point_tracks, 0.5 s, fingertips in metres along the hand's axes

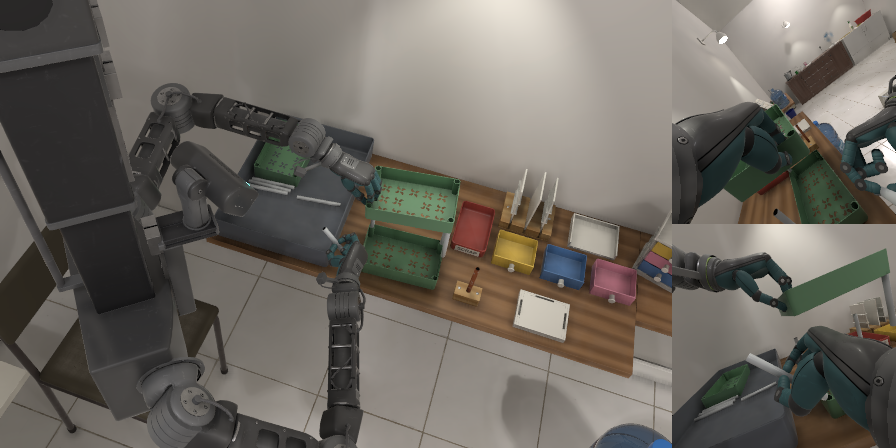R 0 49 1677, -47 -35 81, 75 -65 15, 0, tips 18 37 106, 19 57 107, 6 45 62, -10 43 56. L 78 -58 1630, 32 68 66, -87 -7 49, 0, tips 14 -41 123, 20 -54 125, 3 -52 125, -13 -51 121. Base. Camera 1500, 6 -61 -79
0: (357.9, 260.3, 1.580)
1: (332.0, 244.6, 1.676)
2: (337.8, 239.5, 1.679)
3 thumb: (0.018, 0.037, 0.106)
4 index: (0.019, 0.057, 0.107)
5 middle: (0.006, 0.045, 0.062)
6 ring: (-0.010, 0.043, 0.056)
10: (351.4, 164.9, 1.551)
11: (362.6, 199.9, 1.635)
12: (369.7, 200.3, 1.625)
13 thumb: (0.014, -0.041, 0.123)
14 index: (0.020, -0.054, 0.125)
15 middle: (0.003, -0.052, 0.125)
16 ring: (-0.013, -0.051, 0.121)
base: (0.000, 0.000, 0.000)

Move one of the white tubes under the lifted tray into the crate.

0: (332.5, 233.8, 1.592)
1: (314.0, 231.9, 1.702)
2: (318.3, 225.7, 1.704)
3 thumb: (0.018, 0.048, 0.102)
4 index: (0.020, 0.048, 0.104)
5 middle: (0.006, 0.044, 0.068)
6 ring: (-0.010, 0.041, 0.061)
10: (351.3, 164.6, 1.551)
11: (362.6, 199.6, 1.635)
12: (369.7, 200.0, 1.625)
13 thumb: (0.016, -0.078, 0.102)
14 index: (0.018, -0.026, 0.109)
15 middle: (0.005, -0.042, 0.119)
16 ring: (-0.012, -0.045, 0.118)
